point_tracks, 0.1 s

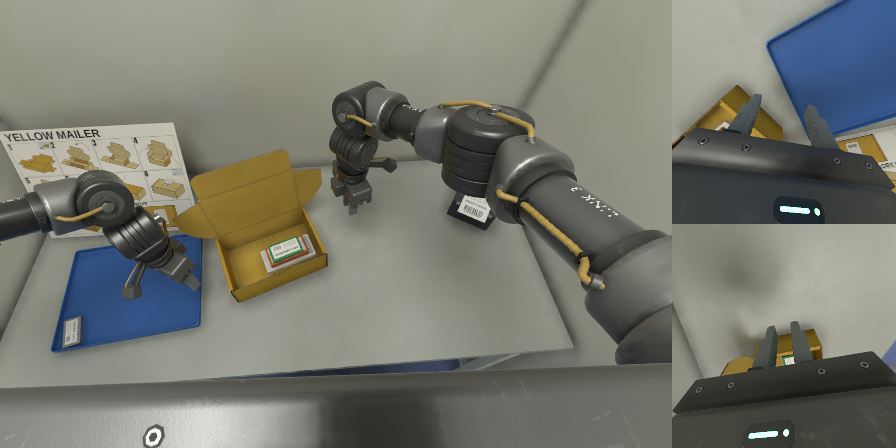R 35 -45 817, 0 52 85, 40 78 -48, 20. L -350 124 752, 0 53 85, -89 -39 24, 61. Base. Camera 827, 0 -52 -85
0: (351.0, 173.1, 0.715)
1: (345.8, 198.8, 0.827)
2: (352.6, 210.8, 0.808)
10: (157.5, 253.8, 0.650)
11: (167.9, 269.9, 0.762)
12: (195.6, 284.9, 0.743)
base: (0.000, 0.000, 0.000)

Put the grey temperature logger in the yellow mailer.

0: (351.0, 173.1, 0.715)
1: (345.8, 198.8, 0.827)
2: (352.7, 210.8, 0.808)
10: (123.3, 264.0, 0.639)
11: (136.9, 281.5, 0.747)
12: (168.3, 291.5, 0.735)
